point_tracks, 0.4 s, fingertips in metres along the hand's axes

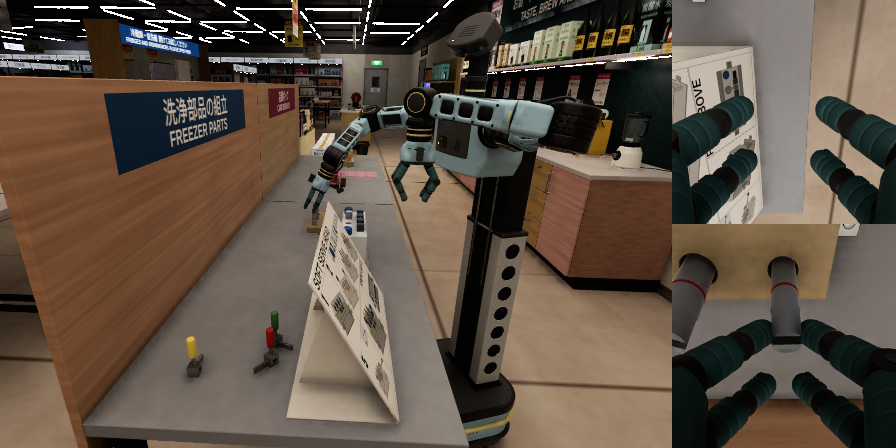R -101 -71 1519, -42 85 33, -4 34 -94, 12, tips 19 -12 132, 19 16 132, -19 13 131, -19 -13 131. L 195 -74 953, -2 94 34, 100 4 -5, 35, tips 19 26 131, 19 -25 131, -19 -25 131, -19 25 131. Base. Camera 1375, 2 -94 -34
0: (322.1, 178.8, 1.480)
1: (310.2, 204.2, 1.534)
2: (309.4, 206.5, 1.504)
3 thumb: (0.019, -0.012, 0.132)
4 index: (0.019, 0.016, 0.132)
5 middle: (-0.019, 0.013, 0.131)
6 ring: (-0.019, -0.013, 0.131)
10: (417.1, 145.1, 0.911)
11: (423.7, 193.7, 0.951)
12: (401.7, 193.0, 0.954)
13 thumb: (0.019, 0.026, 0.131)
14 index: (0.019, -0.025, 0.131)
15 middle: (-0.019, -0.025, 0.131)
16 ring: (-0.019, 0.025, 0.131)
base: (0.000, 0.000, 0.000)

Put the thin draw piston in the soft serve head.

0: (322.1, 178.9, 1.480)
1: (310.1, 204.2, 1.534)
2: (309.3, 206.6, 1.504)
3 thumb: (0.019, -0.013, 0.131)
4 index: (0.019, 0.014, 0.132)
5 middle: (-0.019, 0.005, 0.131)
6 ring: (-0.019, -0.005, 0.131)
10: (417.0, 145.1, 0.912)
11: (423.5, 193.7, 0.951)
12: (401.7, 193.0, 0.954)
13 thumb: (0.019, 0.025, 0.131)
